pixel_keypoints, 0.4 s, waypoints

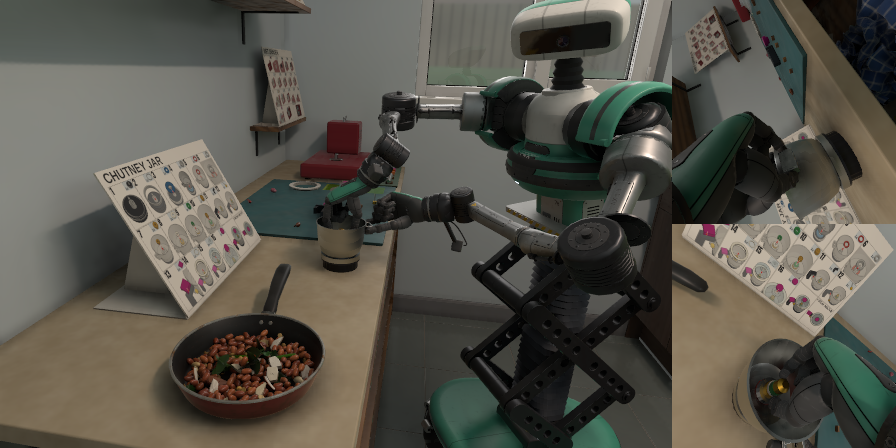R 12 20 1078, -2 94 33, -97 -9 21, 15, tips 15 26 124, 15 68 126, 6 44 74, -10 40 65, -21 39 59. L 78 7 1089, -93 34 -14, 25 30 -92, 12, tips 15 -28 124, 15 -65 125, 6 -45 62, -10 -43 56, -22 -42 51. Base. Camera 1244, 3 -95 -32

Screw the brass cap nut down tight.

R505436499511508513497513485t500500500i500500500m500500501r500500500l500500500 L578477500533505505531501495t505465485i507535483m500500500r500501500l501501500 B500500500
